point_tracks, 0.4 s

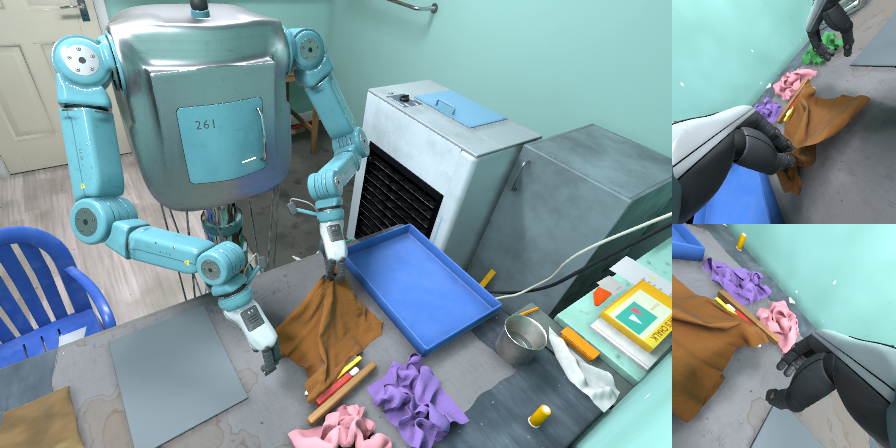R -152 271 790, -9 76 64, 65 53 -54, 32, tips 15 23 124, 21 70 125, 4 70 125. L -14 125 950, -8 79 61, -38 -58 71, 0, tips 14 -41 124, 22 -51 126, 4 -53 124. Base. Camera 814, 9 -77 -64
0: (259.3, 319.3, 0.713)
1: (254.7, 345.4, 0.804)
2: (268.4, 363.5, 0.776)
3: (0.015, 0.023, 0.124)
4: (0.021, 0.070, 0.125)
5: (0.004, 0.070, 0.125)
10: (332.9, 236.2, 0.878)
11: (327.8, 270.7, 0.957)
12: (330.8, 276.1, 0.943)
13: (0.014, -0.041, 0.124)
14: (0.022, -0.051, 0.126)
15: (0.004, -0.053, 0.124)
base: (0.000, 0.000, 0.000)

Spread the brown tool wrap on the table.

0: (259.9, 322.3, 0.709)
1: (255.3, 348.1, 0.800)
2: (268.9, 366.6, 0.771)
3: (0.015, 0.023, 0.125)
4: (0.021, 0.071, 0.125)
5: (0.004, 0.071, 0.126)
10: (328.4, 233.3, 0.897)
11: (323.7, 267.2, 0.977)
12: (326.8, 272.5, 0.963)
13: (0.019, -0.068, 0.112)
14: (0.018, -0.030, 0.116)
15: (0.005, -0.049, 0.121)
